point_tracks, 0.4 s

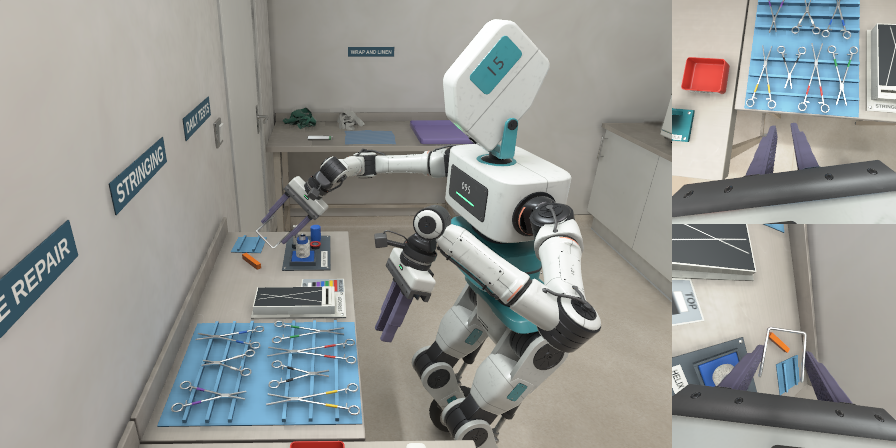R -181 17 1475, -67 66 34, -70 -71 -2, 76. L 103 225 1033, -32 89 33, -24 -42 88, 26. Base. Camera 778, 0 -90 -43
0: (300.7, 201.8, 1.434)
1: (286.0, 239.8, 1.476)
2: (263.7, 217.3, 1.474)
10: (404.8, 281.5, 0.993)
11: (380.3, 323.1, 1.054)
12: (387.3, 336.3, 1.013)
base: (0.000, 0.000, 0.000)

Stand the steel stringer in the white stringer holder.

0: (326.0, 216.6, 1.362)
1: (303.5, 246.5, 1.428)
2: (284.5, 235.5, 1.366)
10: (404.8, 281.5, 0.993)
11: (380.3, 323.1, 1.053)
12: (387.4, 336.3, 1.013)
